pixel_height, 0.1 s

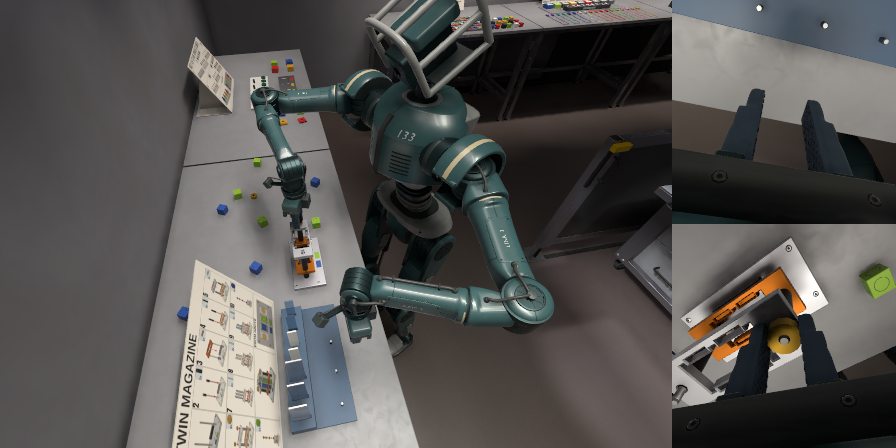R -131 766 708, 0 100 0, 17 0 99, 24. L 35 772 344, 0 100 0, -19 0 98, 32. Base. Camera 919, -1 74 67, 100 1 0

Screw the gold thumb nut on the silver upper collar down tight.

R297220153500503500490 L353330147 B500500500
